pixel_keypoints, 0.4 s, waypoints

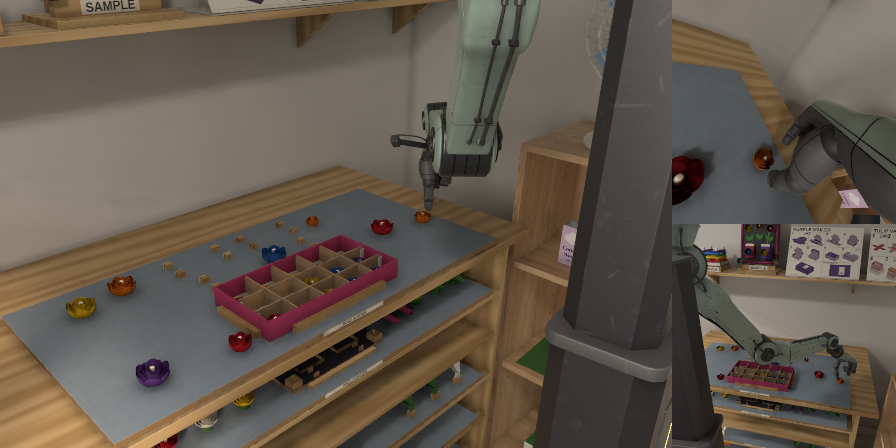R 229 -65 1555, 0 91 41, 19 -40 89, 32, tips 19 21 149, 19 91 150, 8 53 90, -13 48 80. Base. Camera 1506, 0 -91 -41

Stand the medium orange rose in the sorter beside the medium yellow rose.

R588412513584488511586474515t500501500i500499500m500500500r500500500 B500500500
